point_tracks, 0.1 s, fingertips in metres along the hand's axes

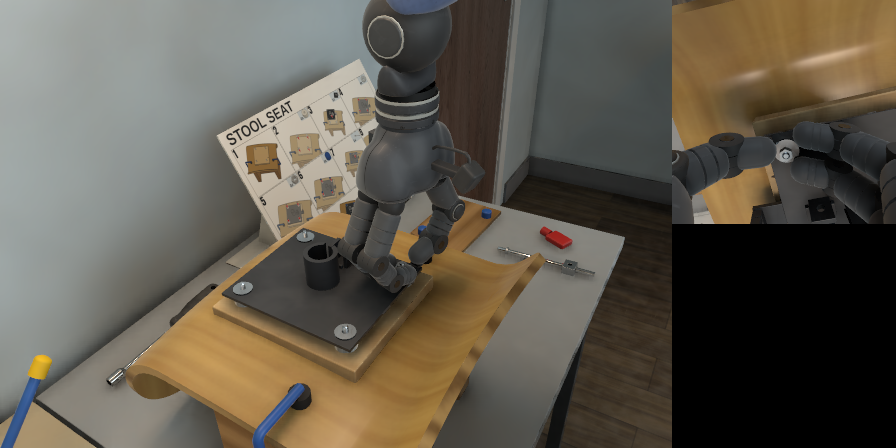R 80 49 645, 7 84 54, -77 39 -50, 11, tips 0 -18 158, 15 16 160, -15 16 160. Base. Camera 625, -7 -84 -54
0: (406.2, 171.7, 0.580)
1: (416.4, 260.9, 0.652)
2: (396.5, 272.9, 0.637)
3 thumb: (0.000, -0.018, 0.158)
4 index: (0.015, 0.016, 0.160)
5 middle: (-0.015, 0.016, 0.160)
base: (0.000, 0.000, 0.000)

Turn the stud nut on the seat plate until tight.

0: (407.9, 170.1, 0.581)
1: (413.2, 257.3, 0.657)
2: (402.9, 273.1, 0.635)
